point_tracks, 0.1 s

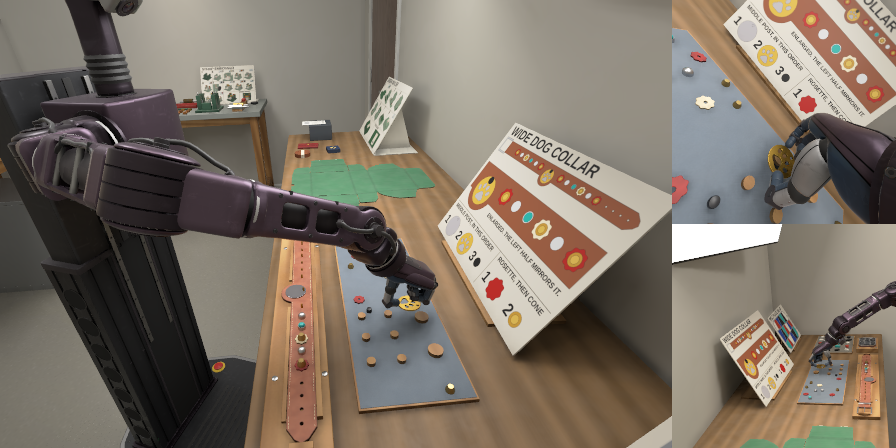R 128 140 613, 4 88 48, 96 -16 21, 22, tips 13 15 91, 14 62 92, 5 37 56, -8 34 50, -18 33 45. Camera 1339, -4 -88 -48
0: (412.8, 244.6, 0.556)
1: (397.1, 305.1, 0.609)
2: (418.9, 300.3, 0.617)
3: (0.013, 0.015, 0.091)
4: (0.014, 0.062, 0.092)
5: (0.005, 0.037, 0.056)
6: (-0.008, 0.034, 0.050)
7: (-0.018, 0.033, 0.045)

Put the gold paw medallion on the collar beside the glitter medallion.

0: (380.8, 238.3, 0.567)
1: (372.4, 298.0, 0.620)
2: (385.6, 293.7, 0.629)
3: (0.013, 0.024, 0.089)
4: (0.015, 0.053, 0.089)
5: (0.005, 0.037, 0.054)
6: (-0.008, 0.034, 0.049)
7: (-0.018, 0.033, 0.044)
